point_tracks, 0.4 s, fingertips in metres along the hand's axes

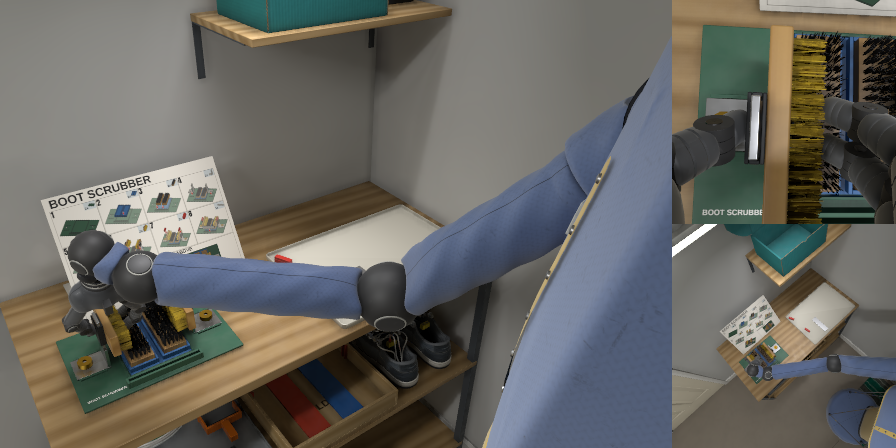R -470 202 1199, -21 58 79, 84 -31 45, 47, tips 0 -34 176, 15 35 178, -15 35 178. Base. Camera 901, 1 -86 -52
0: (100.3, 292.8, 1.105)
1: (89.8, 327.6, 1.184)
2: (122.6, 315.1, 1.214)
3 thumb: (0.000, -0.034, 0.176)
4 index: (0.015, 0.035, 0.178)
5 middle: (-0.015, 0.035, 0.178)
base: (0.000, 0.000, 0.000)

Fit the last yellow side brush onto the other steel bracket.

0: (101.2, 296.6, 1.110)
1: (94.3, 329.5, 1.192)
2: (119.8, 319.8, 1.216)
3 thumb: (0.000, -0.021, 0.173)
4 index: (0.015, 0.023, 0.175)
5 middle: (-0.015, 0.023, 0.175)
